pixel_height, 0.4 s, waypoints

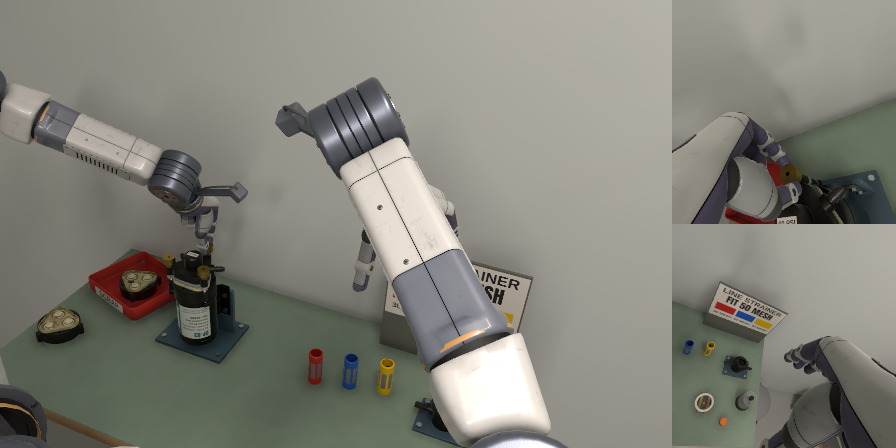R 90 402 591, 0 100 0, 67 0 74, 96, tips 15 -12 123, 21 106 124, 4 106 125, -13 107 122, -28 104 102. L -211 668 1005, -1 100 -1, -10 -1 -100, 7, tips 16 -32 124, 15 -62 124, 7 -44 63, -10 -41 57, -22 -42 51. Camera 875, 3 52 86, 100 -6 0

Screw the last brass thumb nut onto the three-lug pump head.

R393259474 L206244207500590499493t503478492i503519493m500501501r499499499l501501500
